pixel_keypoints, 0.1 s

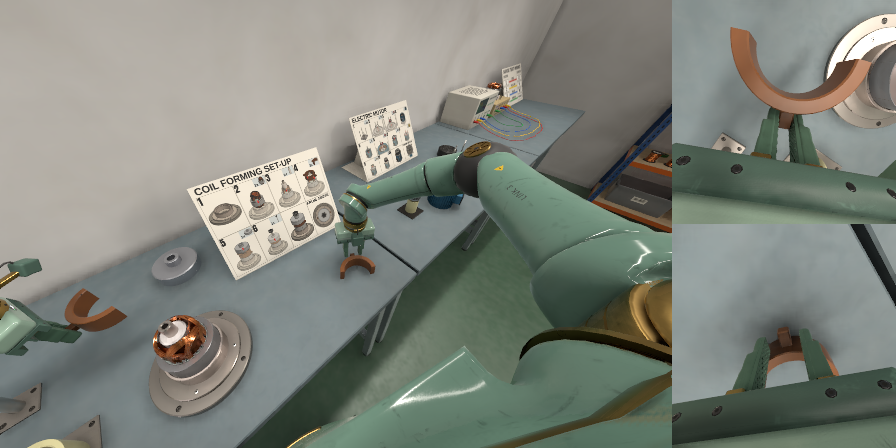R 55 90 732, 1 73 69, 98 -14 14, 36. L -526 215 439, 8 57 82, 91 29 -29, 13. Base. Camera 617, 0 -72 -69

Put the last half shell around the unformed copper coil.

R518508519507548518524544518 L145661407236686426233675424 B500500500
